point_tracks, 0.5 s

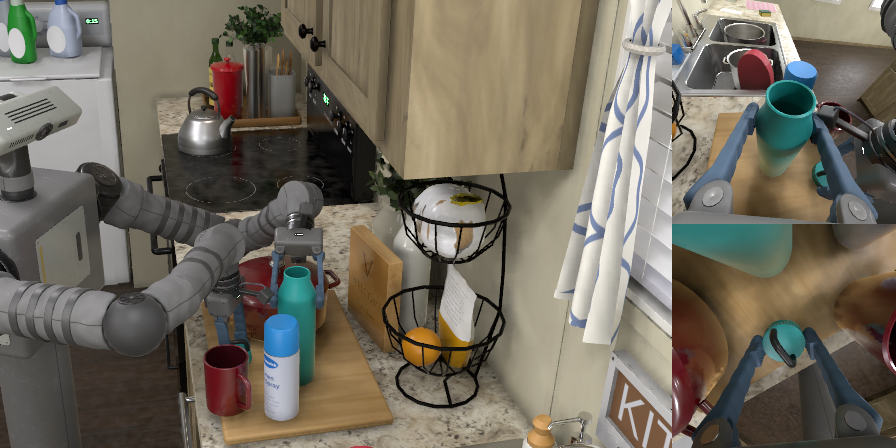R -209 267 1728, 7 89 44, -25 45 -86, 57. L -77 147 1639, 0 79 -61, -100 -2 -2, 74. Camera 1033, 3 -91 -42
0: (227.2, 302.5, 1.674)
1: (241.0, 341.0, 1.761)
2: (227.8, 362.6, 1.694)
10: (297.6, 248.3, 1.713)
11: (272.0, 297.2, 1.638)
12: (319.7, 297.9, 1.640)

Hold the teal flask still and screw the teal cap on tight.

0: (207.9, 254.8, 1.616)
1: (245.4, 288.2, 1.696)
2: (226.5, 311.5, 1.656)
10: (297.8, 248.3, 1.713)
11: (274.5, 297.2, 1.638)
12: (317.2, 297.9, 1.640)
